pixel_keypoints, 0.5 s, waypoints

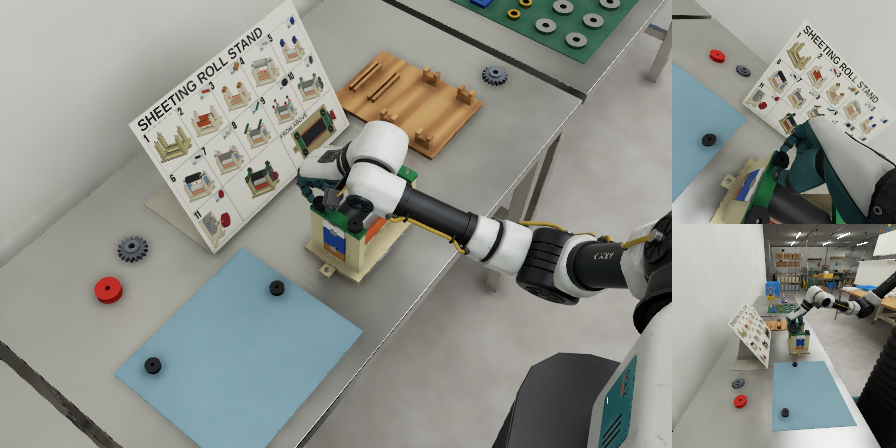R -26 -38 1347, 0 58 82, -82 -47 34, 11, tips 15 30 124, 16 67 125, 7 45 63, -10 43 56, -22 42 51. Base. Camera 1233, 0 -57 -82

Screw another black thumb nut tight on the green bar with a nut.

R483400500486472500482460500t502515496i501485496m500499501r500500500l501499501 B500500500
